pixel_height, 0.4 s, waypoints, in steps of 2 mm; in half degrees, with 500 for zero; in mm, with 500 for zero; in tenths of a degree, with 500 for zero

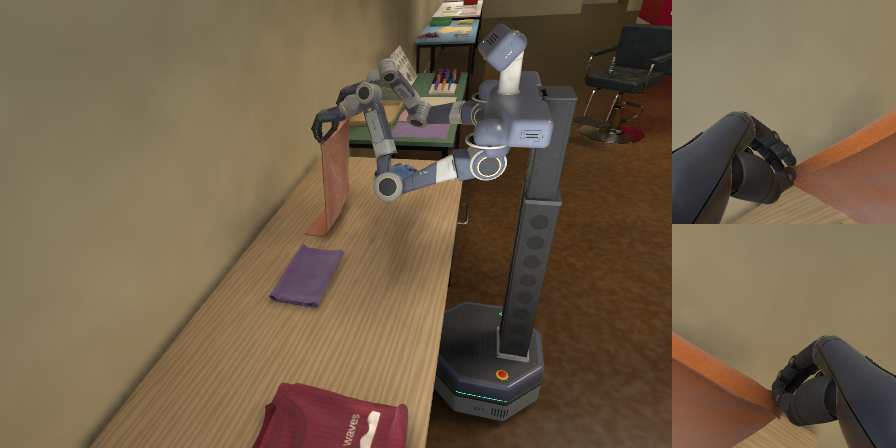R -14 542 1670, -32 94 10, -90 -34 28, 0, tips 17 45 122, 21 54 125, 4 54 125, -12 49 122, -27 52 109. L -93 542 1421, -32 94 10, 90 33 -28, 0, tips 15 -42 123, 22 -56 126, 4 -55 125, -12 -49 122, -28 -52 109. Base. Camera 1801, -5 54 84, 100 9 0

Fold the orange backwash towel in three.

R356123607498500494501t500512495i499491496m500495498r500500500l500500500 L337149607498500494500t502485494i498510496m501505498r500500500l500500500 B500500500
